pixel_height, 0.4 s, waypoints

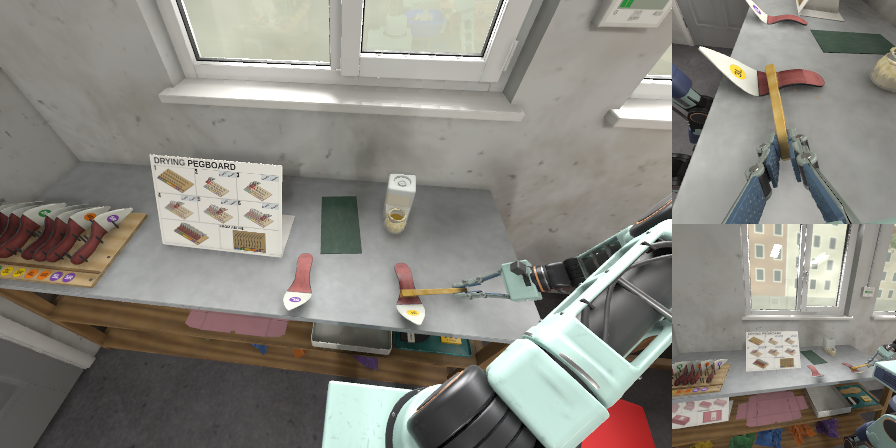R 364 728 381, -74 65 18, -5 -31 95, 13. Base. Head 6 49. Camera 762, 0 75 66, 100 0 0

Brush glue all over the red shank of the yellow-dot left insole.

R467289037500500499496 B500500500 E499500
